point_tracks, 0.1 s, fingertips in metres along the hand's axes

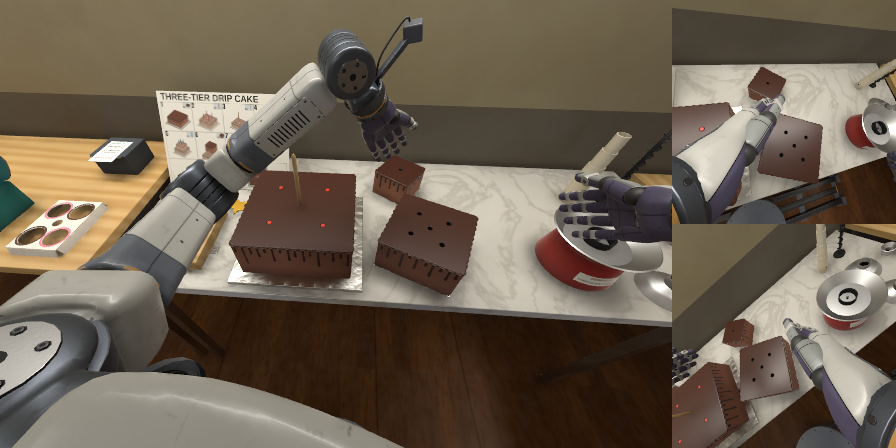R 335 -23 412, -72 8 69, 68 -14 72, 29, tips 56 104 74, 27 141 100, 5 154 102, -18 145 97, -39 120 88. L 155 -127 504, 64 73 24, -5 35 -93, 30, tips 56 -104 74, 27 -144 97, 4 -153 102, -18 -145 97, -40 -123 85. Base. Camera 591, 0 -67 -74
0: (665.8, 196.9, 0.329)
1: (543.7, 210.0, 0.394)
2: (546.4, 207.0, 0.430)
3 thumb: (0.056, 0.104, 0.074)
4 index: (0.027, 0.141, 0.100)
5 middle: (0.005, 0.154, 0.102)
6 ring: (-0.018, 0.145, 0.097)
7 little: (-0.039, 0.120, 0.088)
10: (377.7, 106.5, 0.475)
11: (418.0, 159.6, 0.480)
12: (411.9, 156.6, 0.527)
13 thumb: (0.056, -0.104, 0.074)
14 index: (0.027, -0.144, 0.097)
15 middle: (0.004, -0.153, 0.102)
16 ring: (-0.018, -0.145, 0.097)
17 little: (-0.040, -0.123, 0.085)
base: (0.000, 0.000, 0.000)

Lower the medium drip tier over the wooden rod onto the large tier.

0: (635.1, 212.2, 0.354)
1: (524.8, 211.1, 0.416)
2: (528.2, 210.8, 0.452)
4 index: (0.026, 0.144, 0.096)
5 middle: (0.004, 0.153, 0.102)
6 ring: (-0.017, 0.145, 0.098)
7 little: (-0.040, 0.123, 0.085)
10: (372.3, 120.0, 0.489)
11: (418.8, 165.2, 0.486)
12: (411.4, 164.0, 0.534)
14 index: (0.026, -0.144, 0.097)
15 middle: (0.004, -0.154, 0.102)
17 little: (-0.040, -0.122, 0.086)
